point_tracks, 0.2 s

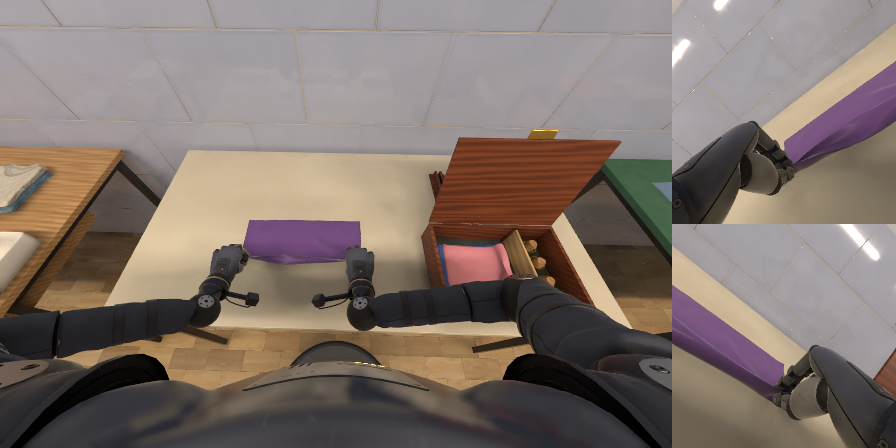R 48 106 726, 1 8 100, 1 -100 8, 0, tips 14 37 125, 20 51 126, 4 52 126, -13 47 122, -28 49 110. L -277 102 729, 1 8 100, -1 100 -8, 0, tips 15 -39 124, 18 -53 126, 4 -49 125, -13 -47 122, -27 -49 110. Base. Head 0 57. Camera 710, 0 -54 -84
0: (353.3, 261.1, 0.606)
1: (350.6, 261.1, 0.725)
2: (350.6, 254.5, 0.726)
3: (0.014, 0.037, 0.125)
4: (0.020, 0.051, 0.126)
5: (0.004, 0.052, 0.126)
6: (-0.013, 0.047, 0.122)
7: (-0.028, 0.049, 0.110)
10: (226.4, 259.1, 0.609)
11: (244.5, 259.4, 0.728)
12: (244.7, 252.9, 0.729)
13: (0.015, -0.039, 0.124)
14: (0.018, -0.053, 0.126)
15: (0.004, -0.049, 0.125)
16: (-0.013, -0.047, 0.122)
17: (-0.027, -0.049, 0.110)
base: (0.000, 0.000, 0.000)
head: (-0.001, 0.999)

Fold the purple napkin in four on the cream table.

0: (352.9, 271.1, 0.605)
1: (350.2, 267.3, 0.725)
2: (350.3, 260.7, 0.725)
3: (0.019, 0.067, 0.111)
4: (0.019, 0.032, 0.118)
5: (0.005, 0.044, 0.122)
10: (226.2, 269.0, 0.608)
11: (244.4, 265.6, 0.728)
12: (244.6, 259.0, 0.728)
13: (0.019, -0.067, 0.111)
14: (0.020, -0.035, 0.119)
15: (0.005, -0.041, 0.121)
